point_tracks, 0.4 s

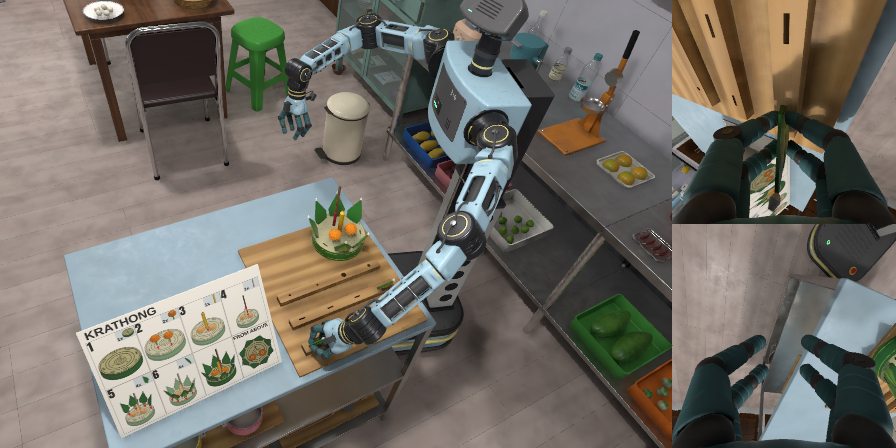R -148 -324 1756, -12 77 63, 73 49 -47, 36, tips 19 -26 131, 19 26 131, -19 26 131, -19 -26 131. L -46 317 1340, -55 36 76, 37 91 -16, 1, tips 19 7 131, 19 -10 131, -19 -9 131, -19 7 130. Base. Camera 2076, 11 -65 -75
0: (295.4, 99.0, 1.681)
1: (287.5, 127.5, 1.769)
2: (298.5, 133.9, 1.743)
3: (0.019, -0.026, 0.131)
4: (0.019, 0.026, 0.131)
5: (-0.019, 0.026, 0.131)
6: (-0.019, -0.026, 0.131)
10: (342.9, 332.7, 1.249)
11: (319.3, 344.9, 1.338)
12: (316.5, 337.5, 1.342)
13: (0.019, 0.007, 0.131)
14: (0.019, -0.010, 0.131)
15: (-0.019, -0.009, 0.131)
16: (-0.019, 0.007, 0.130)
base: (0.000, 0.000, 0.000)

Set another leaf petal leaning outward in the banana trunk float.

0: (295.4, 99.0, 1.681)
1: (287.4, 127.5, 1.769)
2: (298.5, 134.0, 1.743)
5: (-0.019, 0.025, 0.131)
6: (-0.019, -0.025, 0.131)
10: (345.3, 325.6, 1.223)
11: (321.1, 338.6, 1.312)
12: (318.4, 331.2, 1.315)
13: (0.019, -0.010, 0.122)
14: (0.019, 0.017, 0.116)
15: (-0.019, 0.016, 0.116)
16: (-0.019, -0.015, 0.117)
